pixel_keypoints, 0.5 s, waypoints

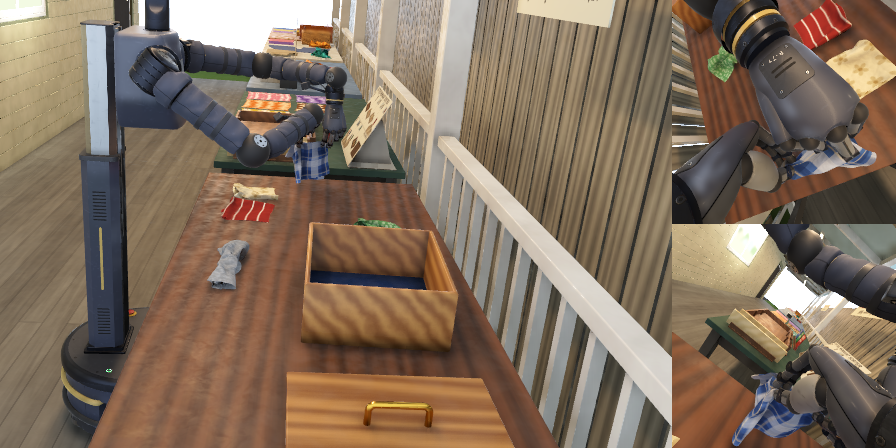R -127 -277 2351, -13 69 71, -12 -72 68, 0, tips 14 38 125, 23 51 126, 6 53 125, -10 43 56, -22 42 51. L -36 -276 2368, -18 67 72, -12 -74 66, 0, tips 15 -38 124, 25 -52 126, 6 -51 124, -10 -43 56, -22 -42 51. Base. Camera 686, 8 -94 -33

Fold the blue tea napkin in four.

R465335503462379505462373505t502521492i498491496m499491495r500500500l501499500 L494338503488374505489380505t502482493i497510496m500504497r500501500l500500500 B500500500
